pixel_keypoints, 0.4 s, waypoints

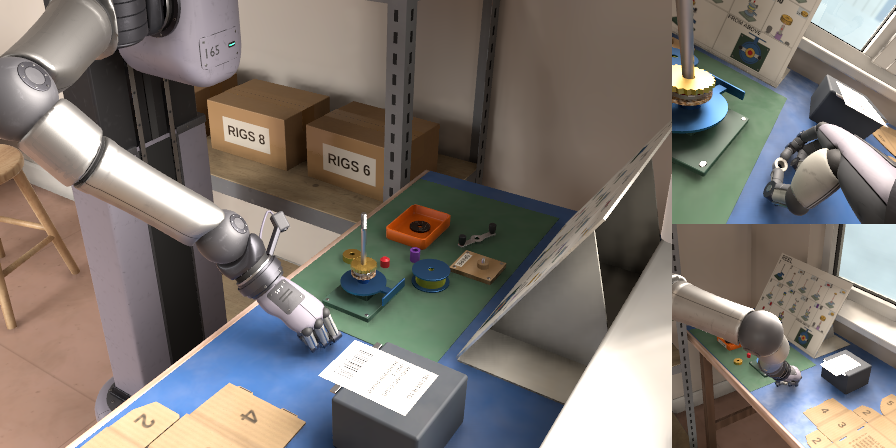R -21 157 1022, 27 66 70, 72 34 -60, 6, tips 14 25 90, 15 50 91, 5 36 62, -8 34 55. Base. Camera 652, -1 -86 -51

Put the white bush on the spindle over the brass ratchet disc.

R458569492481644491491654494t501506498i501495498m500500496r500500496 B500500500
